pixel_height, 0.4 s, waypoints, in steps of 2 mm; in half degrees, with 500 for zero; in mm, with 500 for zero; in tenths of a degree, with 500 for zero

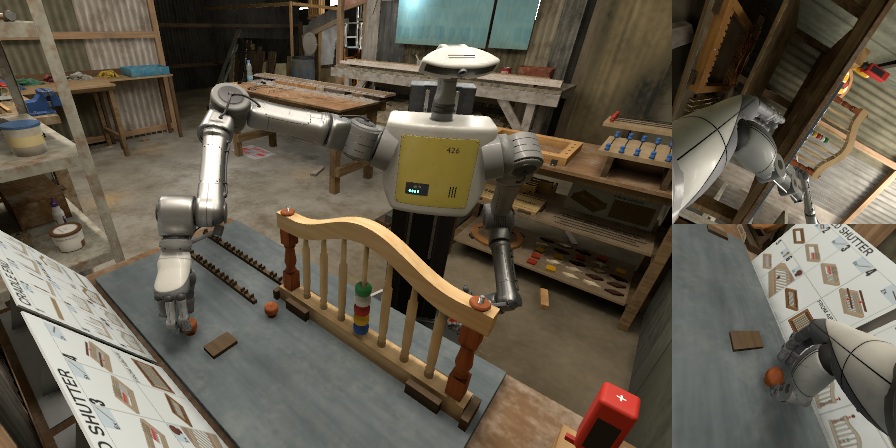R -318 578 596, 0 100 0, 6 0 -100, 41, tips 14 22 134, 25 79 135, 7 79 135, -10 43 72. L 408 760 843, -61 -77 -19, 38 -50 77, 104, tips 9 10 133, 25 -112 135, 6 -113 135, -11 -113 131. Base. Camera 1395, 1 49 87, 100 -2 0

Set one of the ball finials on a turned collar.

R188322398500500500501t500500500i500500500m500500500r500499500 L463306317500500500500 B500500500
